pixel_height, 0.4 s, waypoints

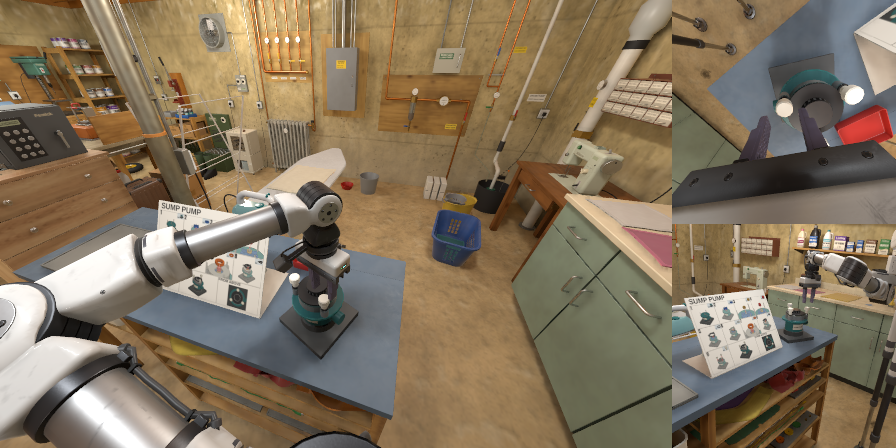R -28 417 337, 1 100 0, -78 1 63, 40. Base. Camera 628, 0 57 82, 100 0 0

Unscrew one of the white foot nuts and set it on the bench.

R323298172500503501476 B500500500
